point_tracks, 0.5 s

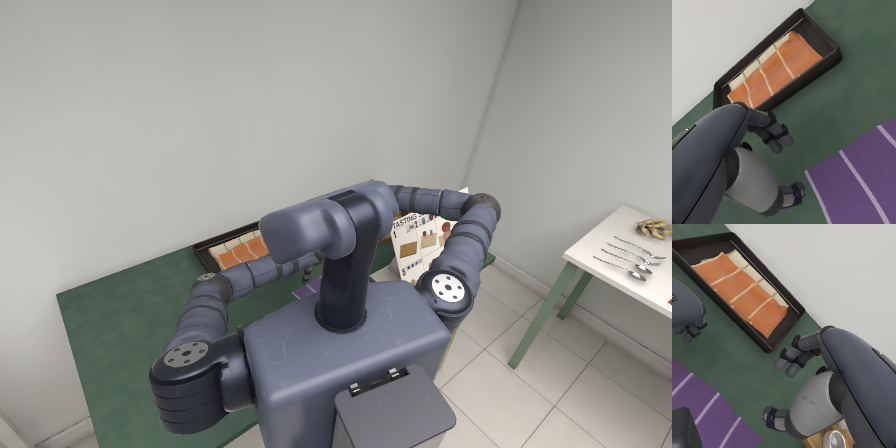R -12 31 1249, -9 79 60, -78 -43 46, 41, tips 15 19 125, 24 75 125, 6 75 125, -10 40 66, -21 39 60. L -121 168 1230, -9 79 61, 66 50 -56, 40, tips 15 -19 124, 24 -74 125, 6 -75 125, -10 -40 66, -21 -39 60. Base. Camera 1760, 7 -80 -59
0: (334.7, 202.4, 1.177)
1: (338.7, 236.4, 1.235)
2: (324.5, 228.2, 1.263)
3: (0.015, 0.019, 0.125)
4: (0.024, 0.075, 0.125)
5: (0.006, 0.075, 0.125)
6: (-0.010, 0.040, 0.066)
7: (-0.021, 0.039, 0.060)
10: (299.0, 246.7, 1.157)
11: (303.5, 279.8, 1.213)
12: (292.4, 269.0, 1.247)
13: (0.015, -0.019, 0.124)
14: (0.024, -0.074, 0.125)
15: (0.006, -0.075, 0.125)
16: (-0.010, -0.040, 0.066)
17: (-0.021, -0.039, 0.060)
base: (0.000, 0.000, 0.000)

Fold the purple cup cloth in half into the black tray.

0: (334.6, 202.3, 1.175)
1: (338.6, 236.4, 1.234)
2: (324.4, 228.1, 1.262)
7: (-0.021, 0.039, 0.059)
10: (298.6, 246.6, 1.156)
11: (303.1, 279.7, 1.212)
12: (292.1, 269.0, 1.246)
14: (0.024, -0.075, 0.125)
16: (-0.010, -0.041, 0.065)
base: (-0.104, 0.004, -0.073)
